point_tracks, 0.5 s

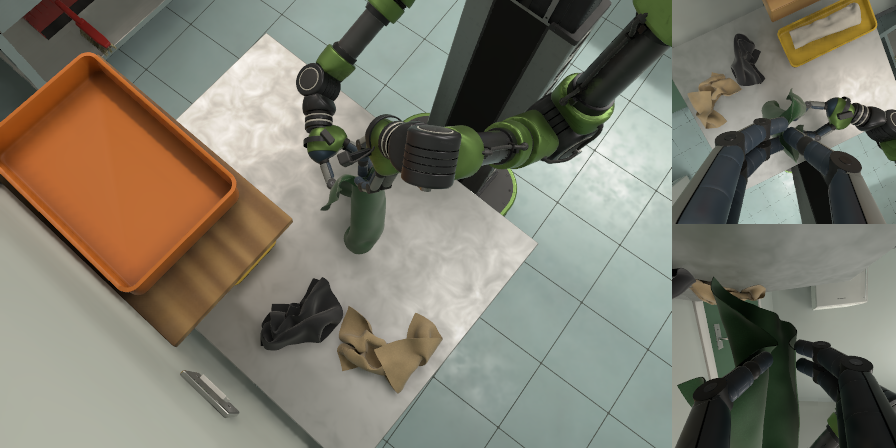R 54 -83 1238, 65 76 -4, 75 -63 18, 23, tips 0 -21 146, 12 19 146, -12 20 147. L 50 -83 1018, -25 32 91, -31 -92 24, 0, tips 0 8 144, 12 -4 146, -12 -3 146. Base. Camera 2141, 0 -28 -96
0: (323.8, 140.2, 1.244)
1: (353.0, 189.8, 1.234)
2: (368.5, 177.0, 1.242)
3: (0.000, -0.021, 0.146)
4: (0.012, 0.019, 0.146)
5: (-0.012, 0.020, 0.147)
10: (386.9, 143.5, 0.909)
11: (362.1, 169.4, 1.021)
12: (365.9, 179.8, 1.016)
13: (0.000, 0.008, 0.144)
14: (0.012, -0.004, 0.146)
15: (-0.012, -0.003, 0.146)
base: (0.000, 0.000, 0.000)

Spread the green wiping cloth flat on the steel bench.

0: (324.8, 139.7, 1.245)
1: (356.6, 187.1, 1.237)
2: (366.9, 178.6, 1.242)
3: (0.000, -0.012, 0.146)
4: (0.012, 0.013, 0.147)
5: (-0.012, 0.012, 0.147)
10: (387.0, 143.5, 0.909)
11: (362.1, 169.4, 1.021)
12: (365.9, 179.9, 1.016)
13: (0.000, -0.015, 0.131)
14: (0.012, 0.013, 0.137)
15: (-0.012, 0.015, 0.136)
